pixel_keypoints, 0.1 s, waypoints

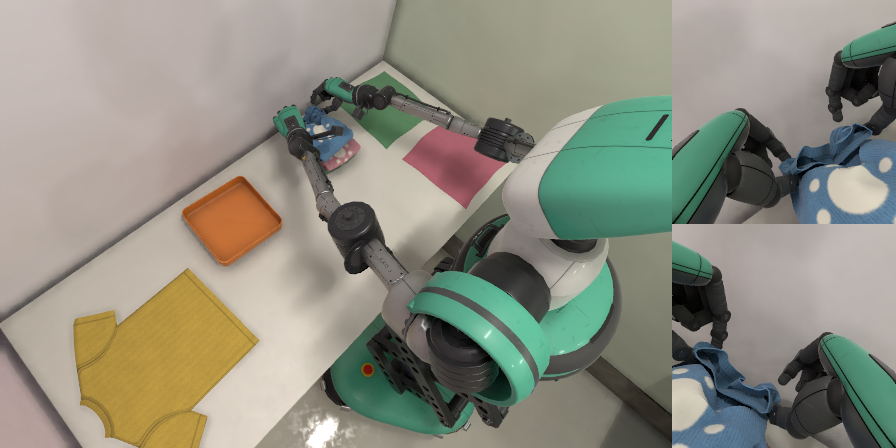R -55 -366 1218, -59 27 76, -65 -72 -25, 12, tips 15 28 124, 15 66 126, 6 44 74, -10 40 66, -21 39 59. L -123 -301 1177, -8 -9 99, 40 91 12, 2, tips 15 -35 124, 16 -62 126, 6 -43 73, -10 -40 65, -21 -39 58. Base. Camera 992, 10 -46 -88

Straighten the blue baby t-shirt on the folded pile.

R506287499488327500479312499t500496500i500504499m500500500r500500500l500500500 L457339497460358498456343497t500505500i500496500m500499501r500500499l500500500 B501500500
